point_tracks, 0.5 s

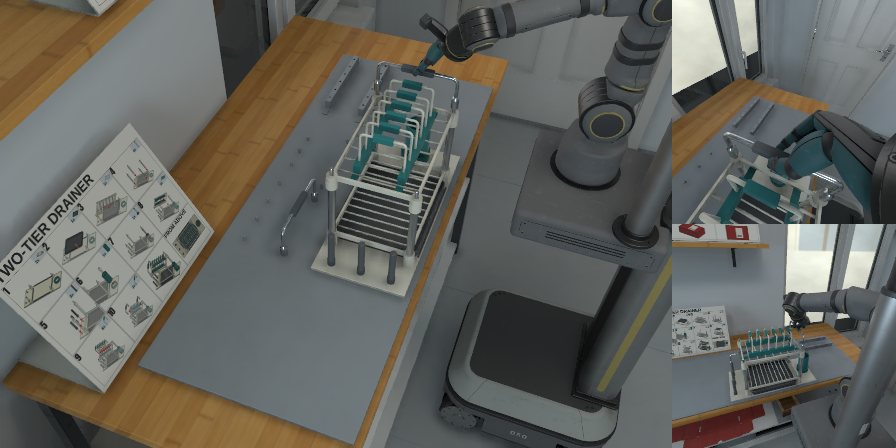R 171 -318 1424, -58 49 65, 36 -55 75, 4, tips 13 27 104, 13 50 106, 5 37 53. Base. Camera 1141, 0 -67 -74
0: (459.6, 28.2, 1.346)
1: (417.1, 70.1, 1.415)
2: (420.3, 65.6, 1.433)
3: (0.013, 0.027, 0.104)
4: (0.013, 0.050, 0.106)
5: (0.005, 0.037, 0.053)
base: (0.000, 0.000, 0.000)

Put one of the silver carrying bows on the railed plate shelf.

0: (458.9, 32.7, 1.353)
1: (416.9, 73.7, 1.423)
2: (419.6, 69.9, 1.438)
3: (0.014, 0.035, 0.102)
4: (0.014, 0.043, 0.103)
